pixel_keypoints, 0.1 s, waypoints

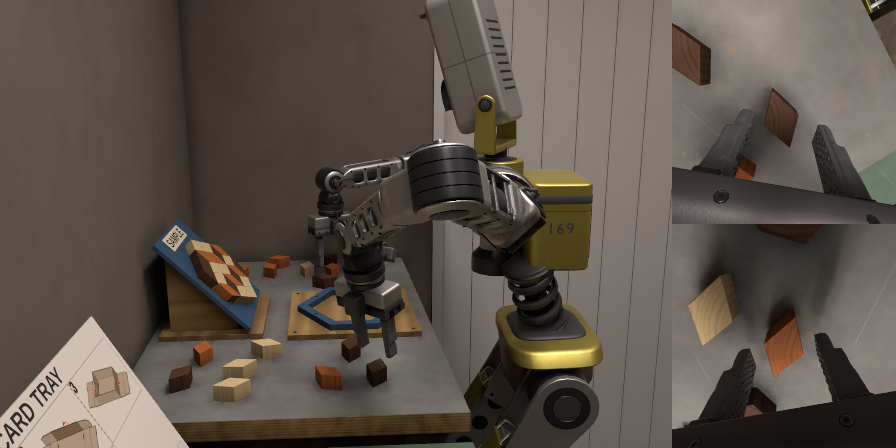R -11 93 1779, 2 97 23, 89 -12 44, 54. L 70 207 1180, 16 92 36, 71 15 -69, 54. Base. Camera 538, -2 -97 -23

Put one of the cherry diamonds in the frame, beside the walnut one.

R494487501482558500507552501 L530585500557686501524669500 B500500500
